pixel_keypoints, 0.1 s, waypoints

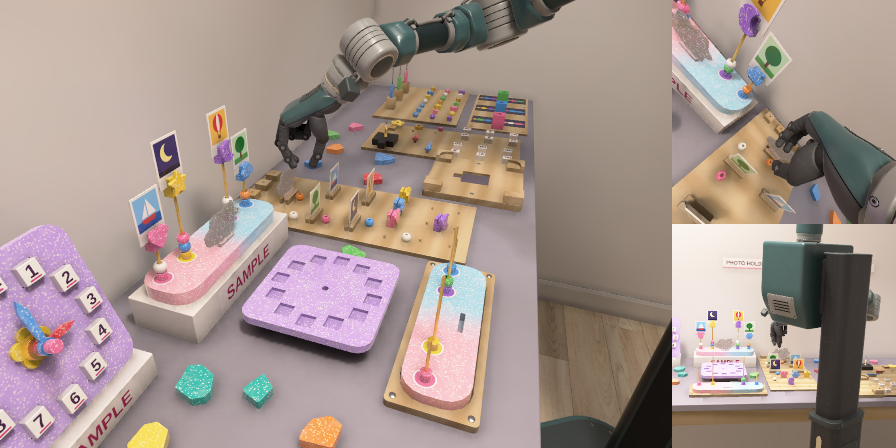R -59 -116 819, -2 79 61, -99 -9 9, 19, tips 15 30 124, 24 63 125, 6 64 125, -10 41 66, -21 39 59. Base. Camera 1255, 1 -85 -52

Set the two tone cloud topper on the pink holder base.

R450306538465400532443395539t499500500i500501500m500500500r500500499l500500500 B500500500
